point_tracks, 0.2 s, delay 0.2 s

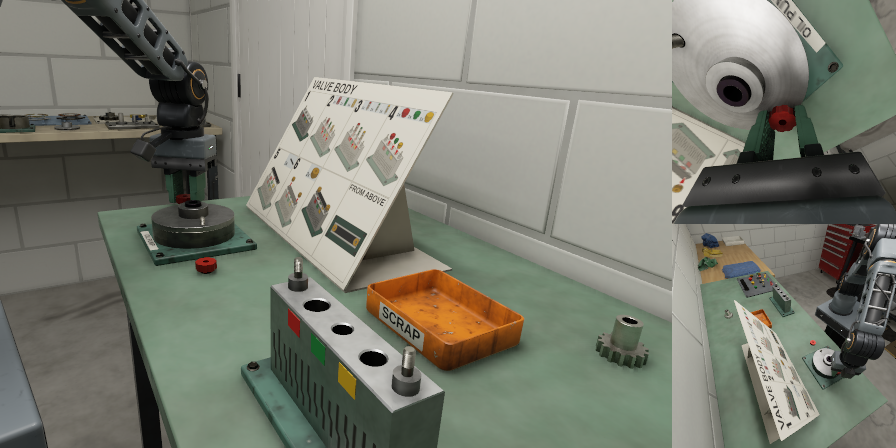R -262 -52 828, -4 94 33, -99 -8 12, 28. Camera 297, 4 -94 -33
0: (181.4, 124.5, 0.789)
1: (199.0, 194.7, 0.825)
2: (173.0, 192.6, 0.831)

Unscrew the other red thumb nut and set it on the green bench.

0: (176.9, 124.5, 0.787)
1: (192.2, 191.8, 0.841)
2: (170.6, 195.9, 0.811)
